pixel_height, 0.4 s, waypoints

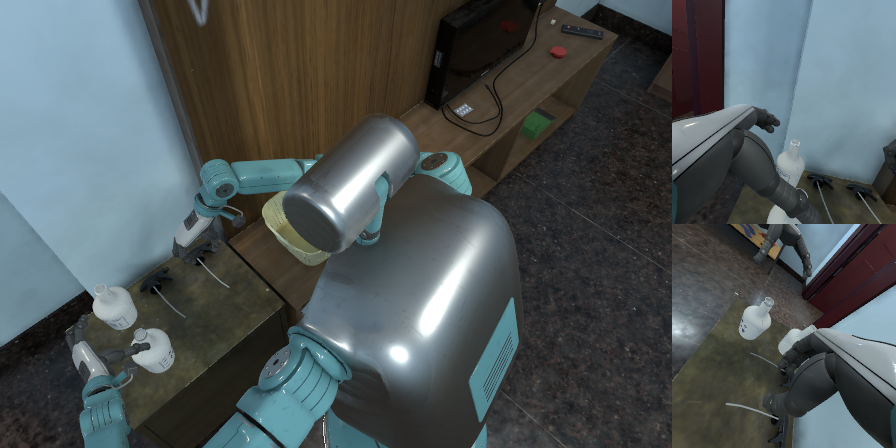R -309 1012 622, 9 100 0, -89 8 -46, 43, tips 15 18 124, 21 75 126, 4 76 125. L -452 980 407, 16 56 81, 93 19 -31, 96, tips 15 24 116, 21 -117 118, 4 -116 120. Base. Camera 1225, 1 82 58, 100 -1 0

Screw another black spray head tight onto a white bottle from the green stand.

R198253143517485520501t500500500i500501500m500499500 L131372135521485479500t501501499i500505502m500503502 B500500500
